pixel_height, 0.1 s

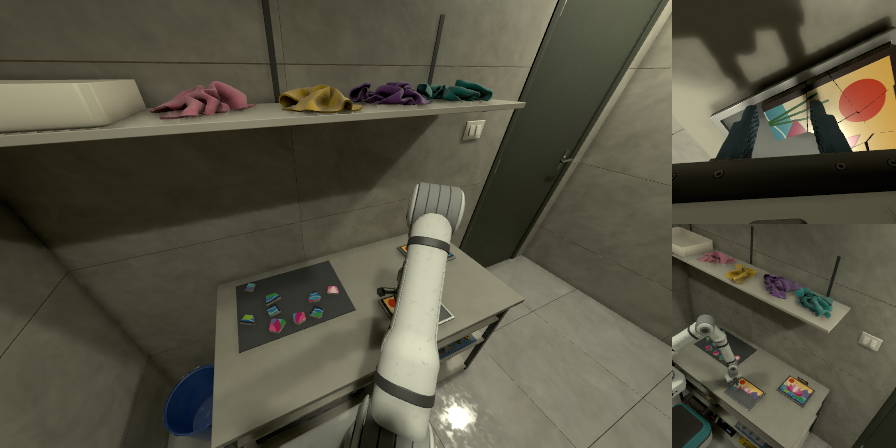R 247 792 522, 0 100 0, -1 0 100, 49. Base. Camera 824, 0 56 83, 100 0 0

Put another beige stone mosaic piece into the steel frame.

R398316032500500500508 B500500500
